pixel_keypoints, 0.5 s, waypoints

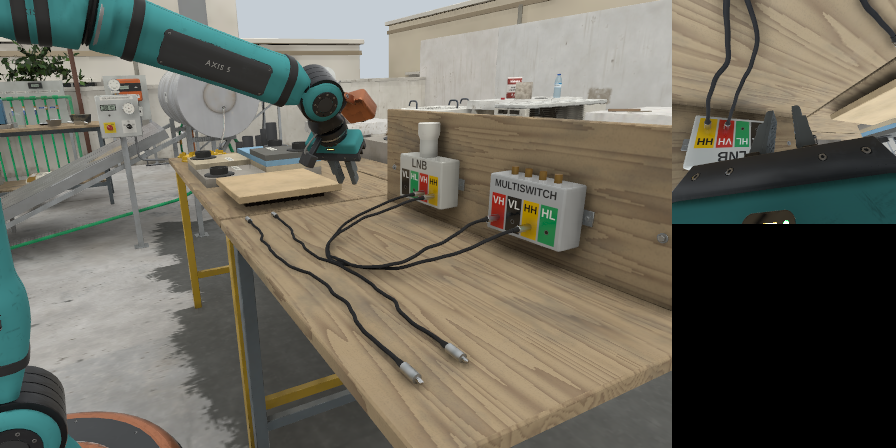R 25 -103 992, 27 61 74, -91 -9 41, 23. Camera 317, -3 -95 -30

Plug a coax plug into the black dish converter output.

R466382524475433547457434524
